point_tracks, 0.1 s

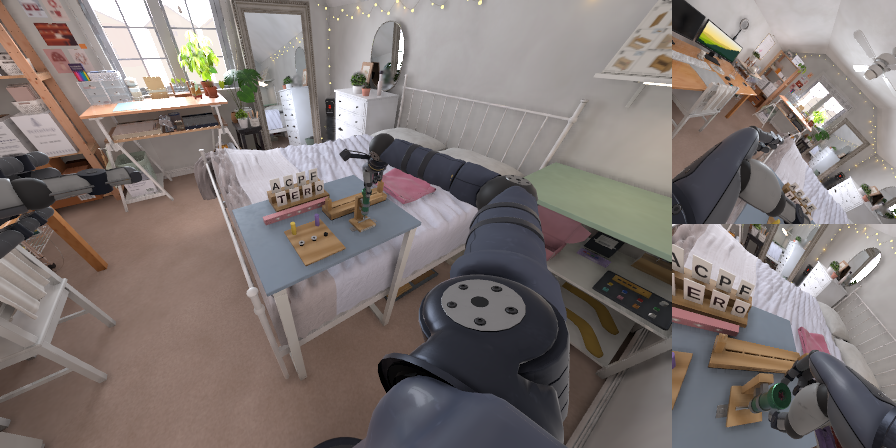R 113 -121 812, 1 78 63, -1 -63 78, 22, tips 15 21 124, 15 72 126, 6 43 74, -10 40 66, -22 39 59. L -245 -50 212, 26 -52 81, 96 14 -22, 96, tips 15 12 123, 21 -106 124, 4 -106 125, -13 -107 122, -28 -104 102. Camera 586, 0 -77 -63
0: (368.9, 157.7, 0.736)
1: (366.8, 192.6, 0.795)
2: (365.5, 186.6, 0.828)
3: (0.015, 0.021, 0.124)
4: (0.015, 0.072, 0.126)
5: (0.006, 0.043, 0.074)
6: (-0.010, 0.040, 0.066)
7: (-0.022, 0.039, 0.059)
10: (-206.4, 248.5, 0.115)
11: (121.7, 176.0, 0.199)
12: (34.6, 165.1, 0.225)
13: (0.015, 0.012, 0.123)
14: (0.021, -0.106, 0.124)
15: (0.004, -0.106, 0.125)
16: (-0.013, -0.107, 0.122)
17: (-0.028, -0.104, 0.102)

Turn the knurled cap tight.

0: (369.5, 157.5, 0.736)
1: (367.6, 191.7, 0.799)
2: (365.2, 186.7, 0.826)
3: (0.015, 0.025, 0.124)
4: (0.015, 0.066, 0.126)
6: (-0.010, 0.040, 0.067)
7: (-0.021, 0.039, 0.060)
10: (-206.1, 248.3, 0.115)
11: (121.5, 175.9, 0.199)
12: (34.4, 165.2, 0.225)
